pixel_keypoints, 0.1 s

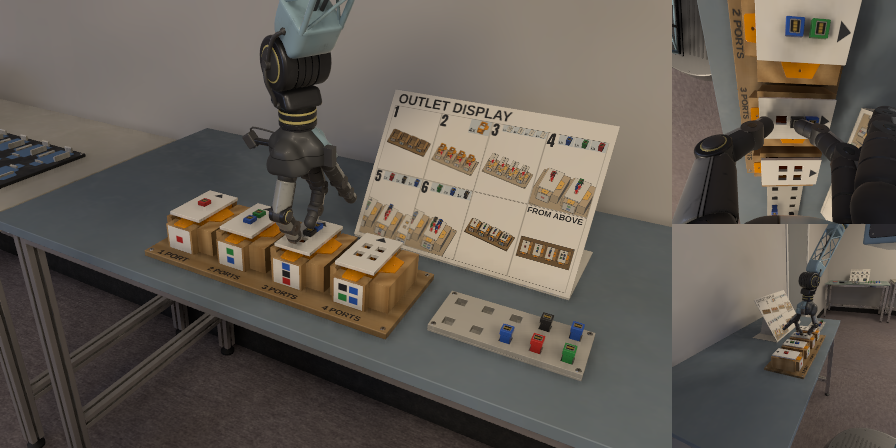R -57 -1 1029, 1 87 50, 49 -44 75, 27, tips 0 -26 175, 30 117 164, 0 24 177, -30 117 164. Camera 577, 1 -89 -46

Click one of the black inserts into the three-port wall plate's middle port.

R463409504458515502474495505t500499500i500504496m500501501r500508493
